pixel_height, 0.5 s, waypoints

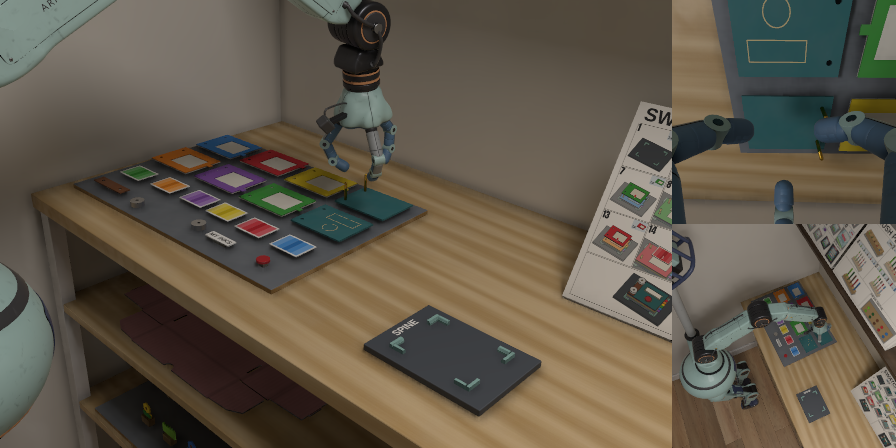R 60 486 1190, 8 99 8, -31 -5 95, 64, tips 0 -35 136, 30 17 137, -43 25 142. Base. Camera 580, 1 44 90, 100 -2 0

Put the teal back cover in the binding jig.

R364168094500500500507t500500500i500500499m490506503 B500500500
